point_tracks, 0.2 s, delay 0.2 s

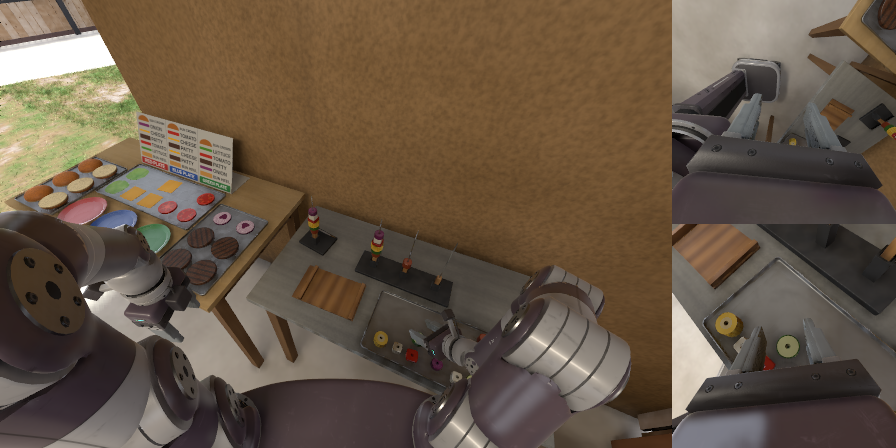R 266 327 830, -34 3 94, 87 -37 32, 54. L -308 192 539, 0 68 73, 10 -73 68, 60. Base. Camera 908, 0 -68 -73
0: (449.5, 343.9, 0.717)
1: (411.6, 334.5, 0.818)
2: (429.7, 322.7, 0.842)
10: (152.4, 288.3, 0.451)
11: (191.4, 300.2, 0.566)
12: (171.9, 338.7, 0.512)
base: (0.000, 0.000, 0.000)

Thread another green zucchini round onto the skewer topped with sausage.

0: (446.9, 348.5, 0.734)
1: (410.1, 338.8, 0.835)
2: (428.0, 327.1, 0.859)
10: (152.3, 288.4, 0.451)
11: (191.3, 300.2, 0.566)
12: (171.8, 338.8, 0.512)
